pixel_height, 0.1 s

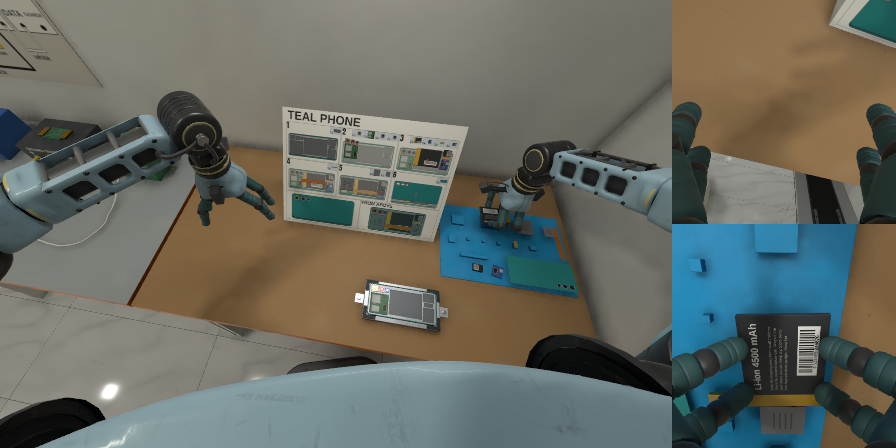R 434 626 397, 0 100 -1, 15 1 99, 43, tips 19 -30 115, 19 29 115, -19 29 115, -19 -30 115. L -206 476 318, 0 100 0, 99 0 11, 112, tips 19 66 131, 19 -66 131, -19 -66 131, -19 66 131. Base. Camera 665, 0 86 51, 100 0 0

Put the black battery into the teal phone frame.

R492218058500473500485t500506498i500490496m500491497r500509497 L237210189 B500500500
